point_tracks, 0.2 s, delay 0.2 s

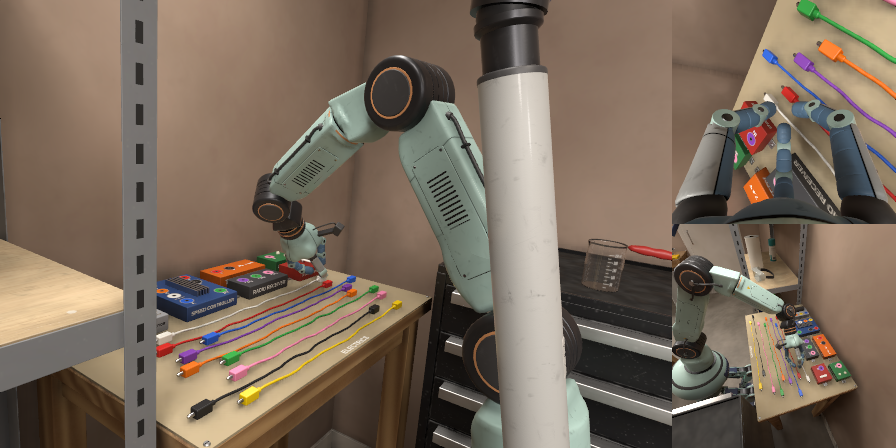R -44 103 1053, 31 61 73, -43 77 -47, 22, tips 0 -19 147, 16 10 146, -16 9 146. Base. Camera 356, 8 -98 -19
0: (297.4, 236.6, 0.966)
1: (320.4, 259.3, 1.063)
2: (312.4, 273.9, 1.044)
3: (0.000, -0.019, 0.147)
4: (0.016, 0.010, 0.146)
5: (-0.016, 0.009, 0.146)
base: (0.000, 0.000, 0.000)

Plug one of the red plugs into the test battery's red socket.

0: (304.0, 243.4, 0.985)
1: (326.7, 265.3, 1.081)
2: (318.8, 279.8, 1.062)
4: (0.017, 0.010, 0.147)
5: (-0.017, 0.010, 0.147)
